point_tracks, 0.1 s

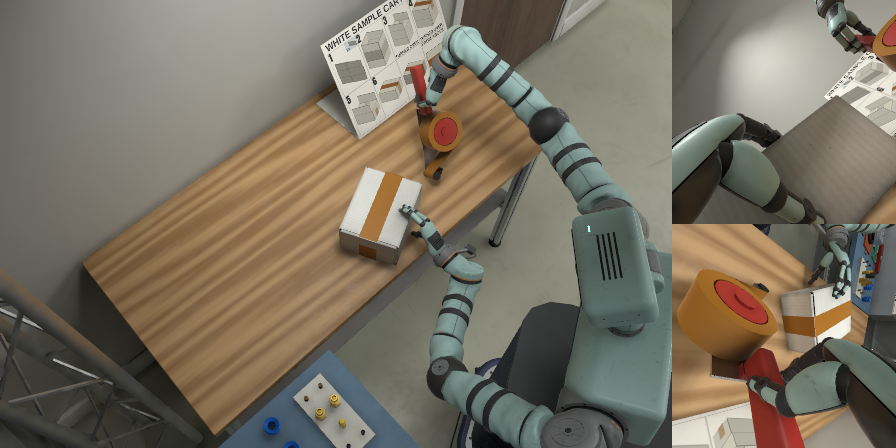R 222 -331 1598, -39 2 92, -21 97 -11, 0, tips 38 32 100, 17 49 107, 4 37 102. L 189 -6 1552, -60 -33 73, 35 72 61, 78, tips 13 6 105, 18 -85 106, 3 -85 105. Base. Camera 1419, -4 -49 -87
0: (444.5, 87.4, 1.488)
1: (419.9, 94.0, 1.599)
2: (418.4, 101.2, 1.597)
3: (0.038, 0.032, 0.100)
4: (0.017, 0.049, 0.107)
5: (0.004, 0.037, 0.102)
10: (442.8, 236.8, 1.464)
11: (413.8, 234.1, 1.582)
12: (403.4, 206.6, 1.522)
13: (0.013, 0.006, 0.105)
14: (0.018, -0.085, 0.106)
15: (0.003, -0.085, 0.105)
base: (0.000, 0.000, 0.000)

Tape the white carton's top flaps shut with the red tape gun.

0: (443.8, 84.4, 1.498)
1: (422.8, 92.2, 1.613)
2: (420.7, 99.1, 1.610)
3: (0.018, 0.055, 0.092)
4: (0.016, 0.027, 0.097)
5: (0.004, 0.037, 0.101)
10: (442.0, 237.2, 1.468)
11: (412.7, 232.9, 1.581)
12: (403.6, 209.6, 1.532)
13: (0.013, 0.006, 0.104)
14: (0.018, -0.073, 0.108)
15: (0.003, -0.074, 0.105)
